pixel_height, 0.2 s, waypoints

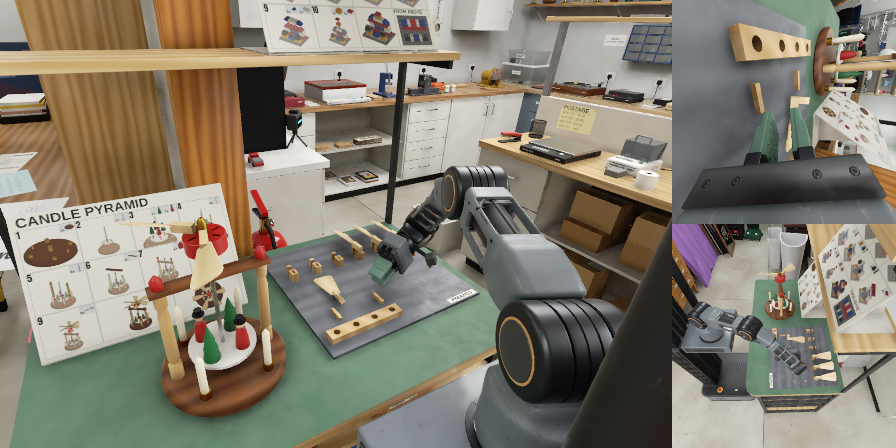R 117 561 789, -63 48 -61, -37 -87 -32, 18. Base. Camera 622, 1 47 88, 100 -2 0

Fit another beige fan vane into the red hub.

R377273066500500500500 B500500500
